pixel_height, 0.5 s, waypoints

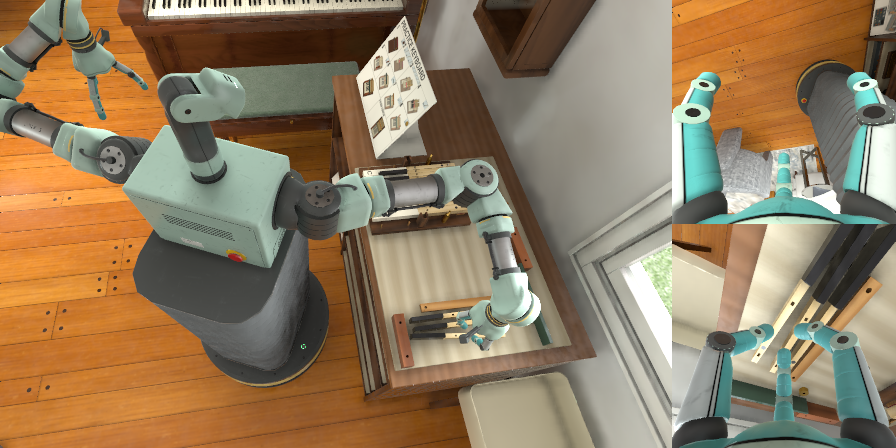R 417 996 224, 0 100 -1, -6 1 100, 29, tips 0 -22 146, 19 11 146, -20 12 147. L -581 782 814, 0 100 0, 91 0 42, 142, tips 0 82 147, 71 -41 147, -71 -41 147. Base. Camera 1082, 4 88 47, 100 -5 0

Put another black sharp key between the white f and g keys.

R467333025501503501500t500501500i500500500m500500500 L113092301 B500500500
